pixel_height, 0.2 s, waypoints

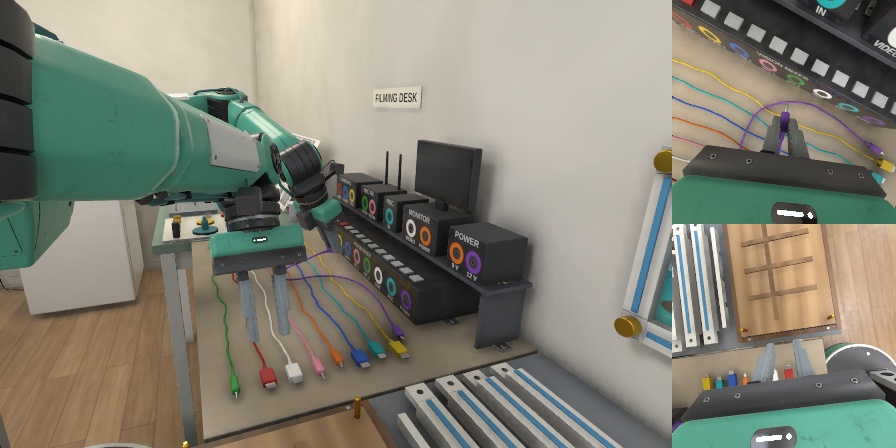R -81 264 423, 16 91 -39, -93 1 -37, 27. L -3 299 812, 33 91 26, 61 0 -79, 12. Camera 400, 0 29 96, 100 -1 0

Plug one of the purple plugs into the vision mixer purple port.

R267327136 L341254099499510499488
